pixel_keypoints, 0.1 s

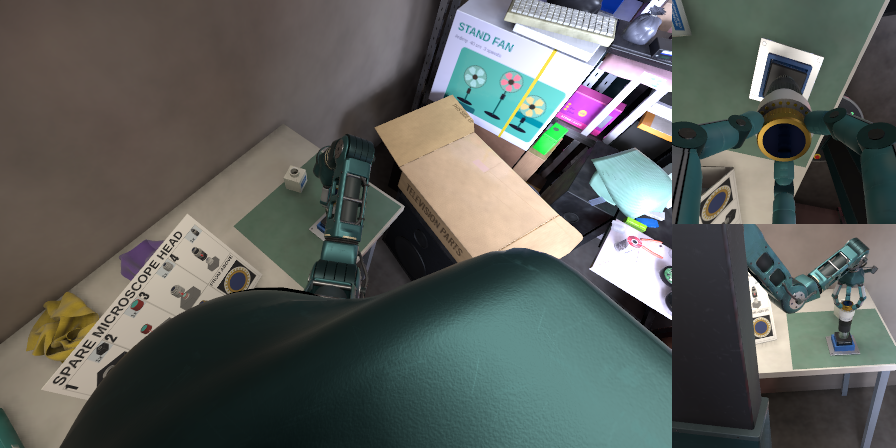R -6 -82 843, -1 47 88, 58 72 -38, 40, tips 0 -28 152, 24 14 152, -25 14 152. Base. Camera 915, 0 -46 -89

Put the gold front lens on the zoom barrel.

R497413501495443501498466500t500499500i501500500m499500500 B500500500
